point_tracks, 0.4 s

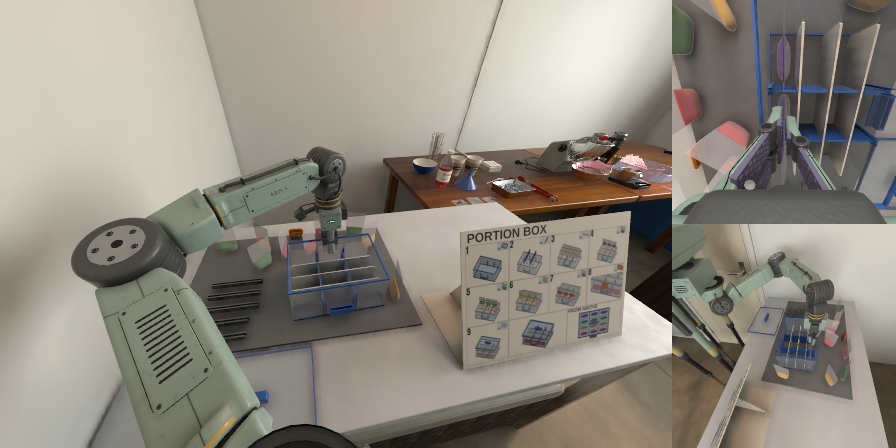R -15 67 641, 3 80 60, 19 58 -79, 2. Base. Camera 542, 0 -80 -60
0: (327.4, 211.3, 0.570)
1: (329.0, 243.8, 0.650)
2: (330.3, 248.8, 0.633)
base: (0.000, 0.000, 0.000)

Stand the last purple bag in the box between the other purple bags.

0: (327.4, 211.3, 0.570)
1: (328.8, 242.9, 0.653)
2: (330.5, 249.6, 0.630)
